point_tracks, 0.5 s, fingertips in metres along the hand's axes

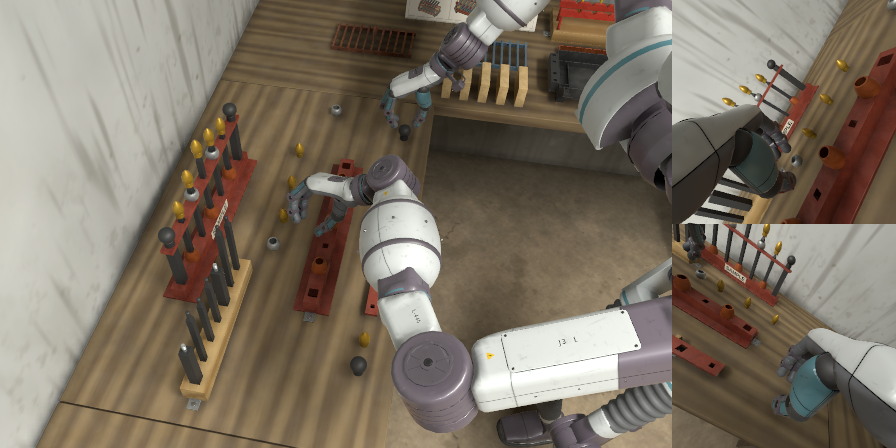R 179 -268 1612, 1 64 77, -98 -14 13, 34, tips 21 31 153, 33 85 155, 9 85 155. L -57 -6 1392, -41 70 59, 77 61 -18, 34, tips 22 -31 153, 33 -85 155, 9 -85 155. Camera 1172, 0 -63 -77
0: (408.3, 81.2, 1.520)
1: (414.7, 120.4, 1.608)
2: (394.1, 117.8, 1.615)
3 thumb: (0.021, 0.031, 0.153)
4 index: (0.033, 0.085, 0.155)
5 middle: (0.009, 0.085, 0.155)
10: (331.3, 180.6, 1.321)
11: (318.7, 227.7, 1.387)
12: (300.2, 213.1, 1.397)
13 thumb: (0.022, -0.031, 0.153)
14 index: (0.033, -0.085, 0.155)
15 middle: (0.009, -0.085, 0.155)

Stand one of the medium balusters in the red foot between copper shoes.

0: (408.3, 81.3, 1.520)
1: (414.8, 120.4, 1.609)
2: (394.0, 117.9, 1.615)
5 middle: (0.009, 0.086, 0.155)
10: (326.2, 205.3, 1.315)
11: (288.3, 243.7, 1.354)
12: (279.9, 222.3, 1.373)
14 index: (0.033, -0.084, 0.155)
